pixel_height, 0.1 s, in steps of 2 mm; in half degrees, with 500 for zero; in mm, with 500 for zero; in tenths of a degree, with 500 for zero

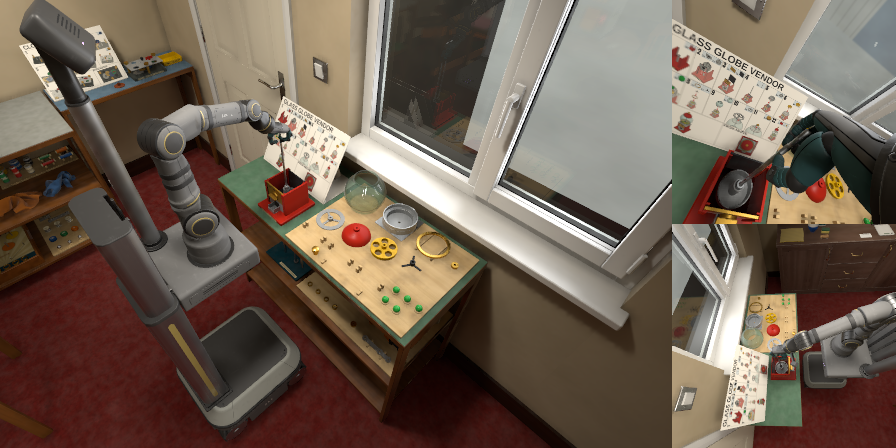R -197 811 1137, -11 98 18, 90 2 43, 8, tips 15 25 90, 15 54 91, 6 36 62. Base. Camera 1920, 0 74 68, 100 0 0

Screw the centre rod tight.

R280141556503445499501t500500500i500500500m500500499 B500500500
